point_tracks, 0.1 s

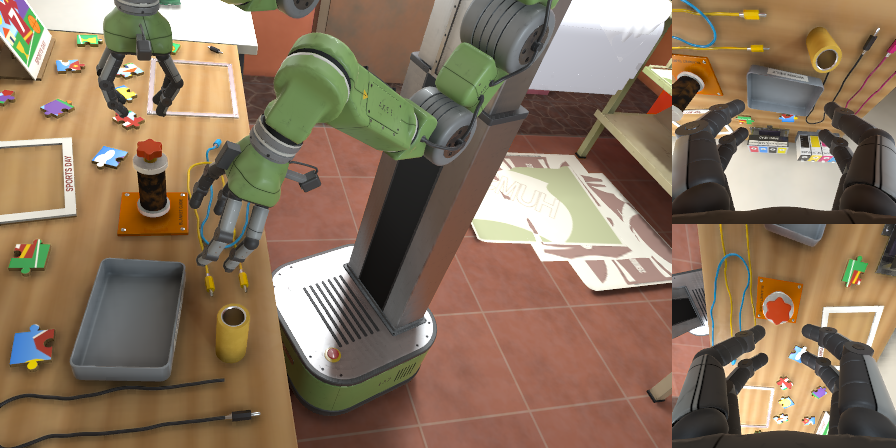R -310 -193 824, -21 75 63, -90 10 -42, 40, tips 18 -28 147, 18 28 147, -18 28 147, -18 -28 146. L -163 8 691, -57 67 49, 27 71 -65, 88, tips 18 52 147, 18 -52 147, -18 -52 147, -18 52 147. Base. Camera 706, 18 -71 -68
0: (137.1, 27.2, 0.748)
1: (159.3, 101.5, 0.837)
2: (119.6, 101.7, 0.812)
3: (0.018, -0.028, 0.147)
4: (0.018, 0.028, 0.147)
5: (-0.018, 0.028, 0.147)
6: (-0.018, -0.028, 0.146)
10: (257.0, 164.3, 0.633)
11: (217.5, 259.6, 0.656)
12: (208.1, 201.7, 0.726)
13: (0.018, 0.052, 0.147)
14: (0.018, -0.052, 0.147)
15: (-0.018, -0.052, 0.147)
16: (-0.018, 0.052, 0.147)
base: (0.000, 0.000, 0.000)

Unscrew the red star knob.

0: (141.0, 34.9, 0.727)
1: (165.6, 107.6, 0.820)
2: (125.2, 110.3, 0.795)
4: (0.018, 0.028, 0.146)
5: (-0.018, 0.028, 0.146)
10: (256.9, 164.5, 0.633)
11: (217.5, 259.9, 0.656)
12: (208.0, 201.9, 0.726)
